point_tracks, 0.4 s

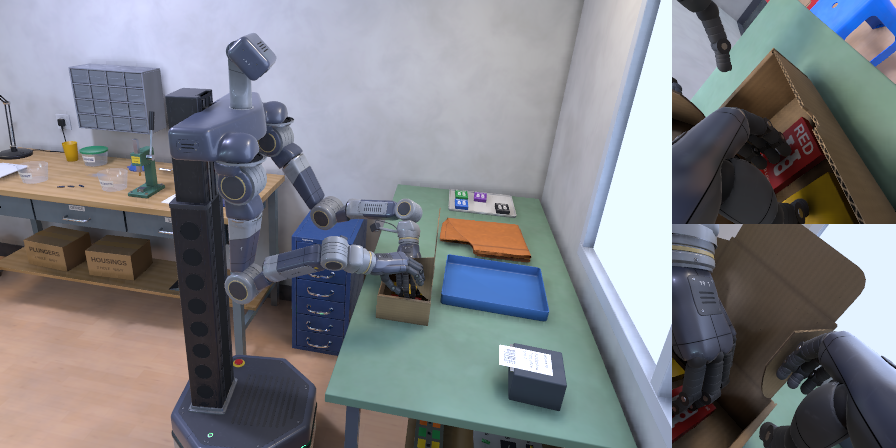R 189 160 1346, 48 74 47, 85 -53 -4, 45, tips 15 17 124, 21 78 126, 4 76 126, -12 77 122, -28 79 110. L 203 197 1487, 11 92 39, 20 -40 89, 46, tips 15 -16 124, 21 -77 125, 4 -78 125, -13 -78 122, -27 -80 109. Base. Camera 816, 3 -91 -41
0: (385.9, 250.6, 1.290)
1: (395.1, 288.9, 1.347)
2: (415.8, 276.2, 1.344)
3: (0.015, 0.017, 0.124)
4: (0.021, 0.078, 0.126)
5: (0.004, 0.076, 0.126)
6: (-0.012, 0.077, 0.122)
7: (-0.028, 0.079, 0.110)
10: (401.3, 253.4, 1.441)
11: (404.3, 283.8, 1.517)
12: (402.6, 295.4, 1.457)
13: (0.015, -0.016, 0.124)
14: (0.021, -0.077, 0.125)
15: (0.004, -0.078, 0.125)
16: (-0.013, -0.078, 0.122)
17: (-0.027, -0.080, 0.109)
base: (0.000, 0.000, 0.000)

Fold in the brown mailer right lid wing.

0: (390.6, 243.9, 1.336)
1: (400.7, 283.4, 1.384)
2: (424.5, 271.5, 1.365)
3: (0.015, 0.013, 0.124)
4: (0.022, 0.083, 0.125)
5: (0.004, 0.080, 0.126)
6: (-0.012, 0.081, 0.122)
7: (-0.028, 0.083, 0.110)
10: (400.9, 255.7, 1.442)
11: (404.1, 285.3, 1.520)
12: (402.3, 297.7, 1.459)
14: (0.021, -0.083, 0.126)
15: (0.004, -0.077, 0.126)
